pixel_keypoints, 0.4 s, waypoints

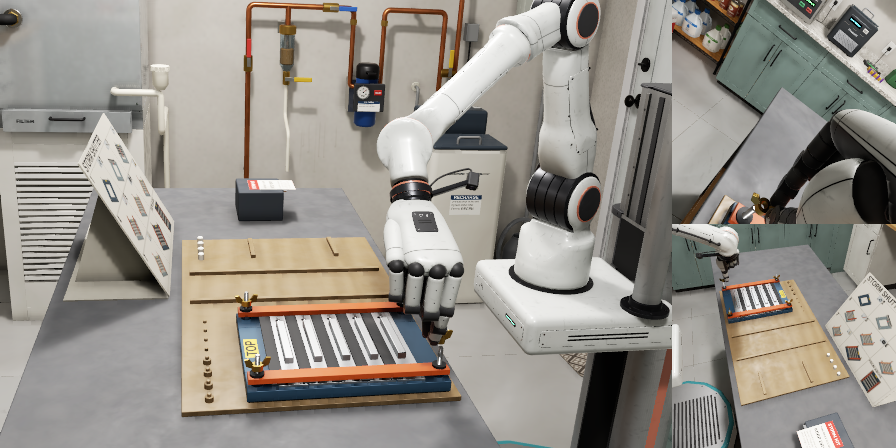R 144 159 1169, -4 96 27, 18 27 -94, 0, tips 22 57 177, 24 77 178, 9 64 89, -15 60 80, -31 60 72. Base. Camera 645, 5 -94 -34

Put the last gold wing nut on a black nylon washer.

R602552501t501513496i502488496m500499501r500500500l501499500 B500500500
